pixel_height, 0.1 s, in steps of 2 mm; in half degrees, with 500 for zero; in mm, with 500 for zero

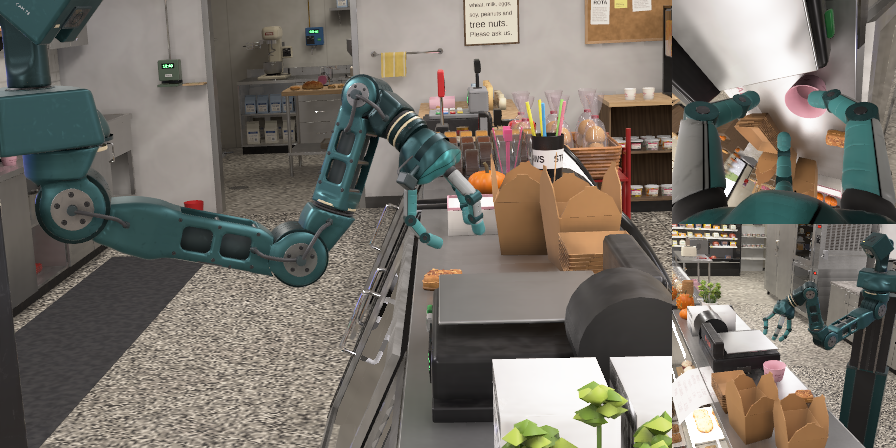R 171 341 1619, 40 91 6, -52 18 83, 65, tips 0 -41 152, 35 20 153, -35 20 153. Camera 1727, -1 20 98, 100 5 0

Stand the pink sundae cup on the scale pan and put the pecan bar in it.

R452233682503497495501t500500500i500501500m500501500
